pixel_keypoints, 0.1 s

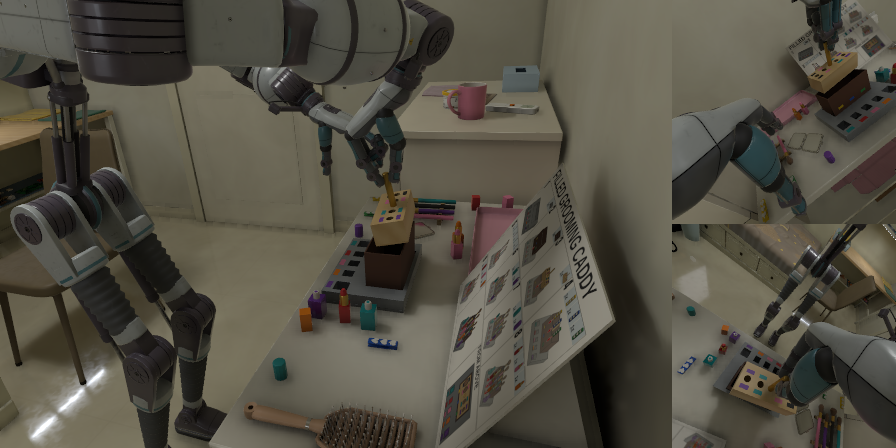R 91 -91 854, 30 87 39, -90 12 42, 0, tips 21 43 153, 24 70 155, 9 56 79. L 36 -145 1145, 27 91 32, -84 5 54, 119, tips 22 14 152, 30 -130 154, 6 -130 154. Base. Camera 528, -7 -90 -44

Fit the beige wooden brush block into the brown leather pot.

R533337496553429501543431501t504517494i503483494m500500500 L500342500 B500500500
